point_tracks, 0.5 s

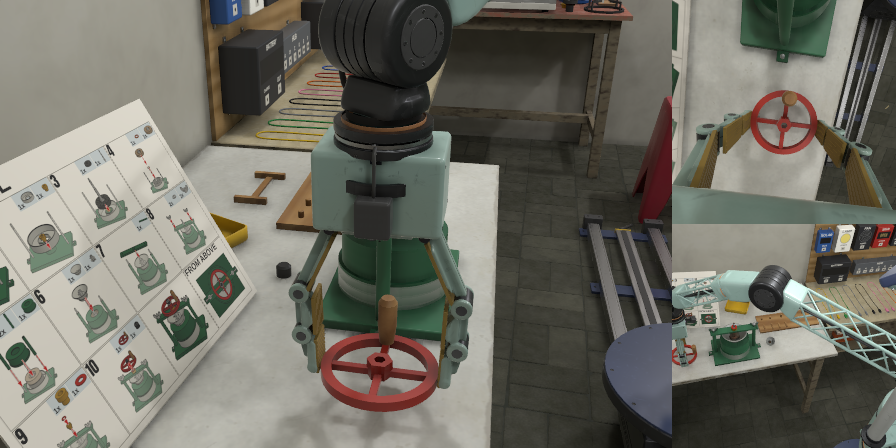R 46 141 761, 1 90 43, 98 8 -20, 123. Camera 517, -1 -90 -43
0: (380.3, 256.6, 0.709)
1: (312.4, 349.7, 0.775)
2: (447.4, 365.6, 0.747)

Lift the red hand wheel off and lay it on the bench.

0: (380.3, 292.3, 0.728)
1: (319.3, 381.2, 0.792)
2: (439.1, 396.7, 0.767)
